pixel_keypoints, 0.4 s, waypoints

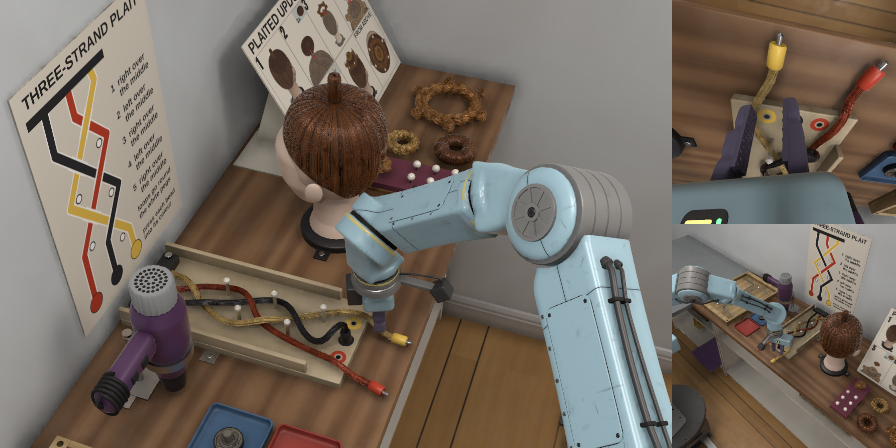R 63 142 1296, 7 69 72, 3 72 -70, 27. Camera 1056, -1 -72 -69

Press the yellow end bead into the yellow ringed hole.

R504563527551631501542665502
